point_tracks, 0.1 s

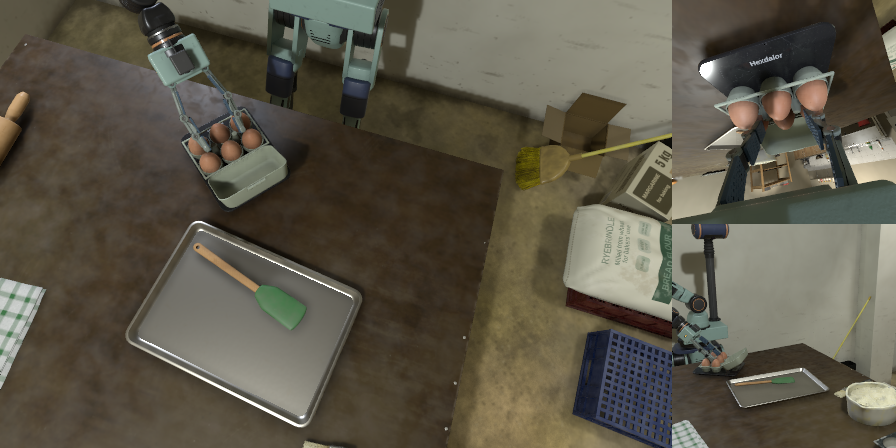R -238 -190 857, 40 80 44, 83 -52 19, 69. Camera 1732, 1 -33 -94
0: (187.4, 75.8, 0.804)
1: (200.6, 141.8, 0.848)
2: (238.6, 121.2, 0.865)

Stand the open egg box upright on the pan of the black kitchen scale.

0: (180.7, 62.3, 0.775)
1: (194.6, 131.4, 0.819)
2: (234.1, 110.4, 0.836)
